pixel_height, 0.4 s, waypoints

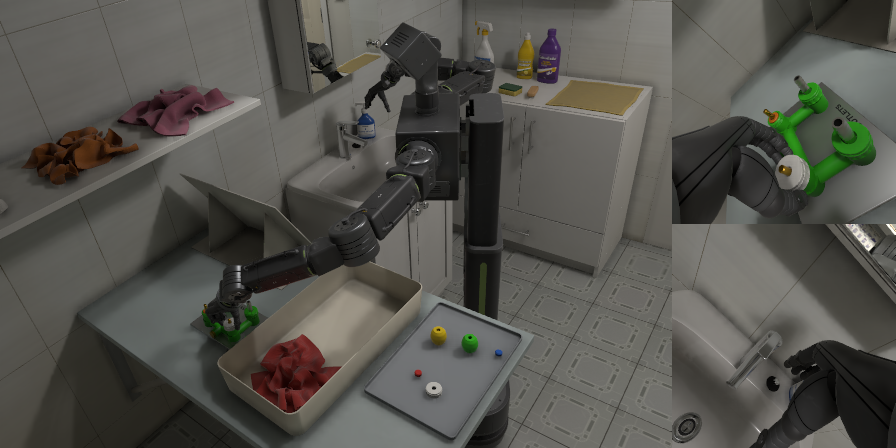R 66 831 2022, 0 100 0, -81 0 59, 81, tips 13 -10 103, 18 89 104, 3 90 105, -11 90 102, -24 88 86. L -390 973 1046, 2 100 -2, 82 -3 -57, 36, tips 13 -14 104, 21 -63 105, 6 -63 105, -8 -36 47, -18 -35 43. Base. Camera 1038, -6 55 83, 99 11 0

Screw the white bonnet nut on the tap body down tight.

R376107206500499500500t500500500 L229321066500409502505t500503500i500498500m500497500r500500503l500500503 B500500500
